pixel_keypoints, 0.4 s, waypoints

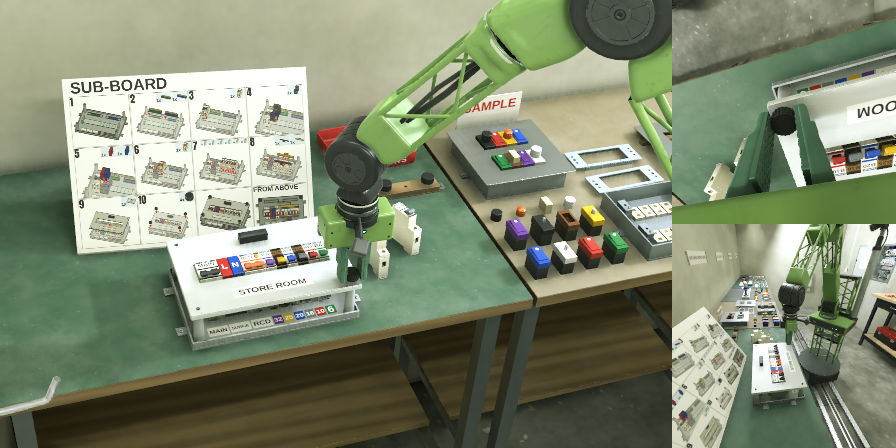R 25 88 1663, -5 79 61, -95 15 -27, 22. Base. Camera 1165, 5 -79 -61

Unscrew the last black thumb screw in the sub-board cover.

R519490500524567507505591493 B500500500
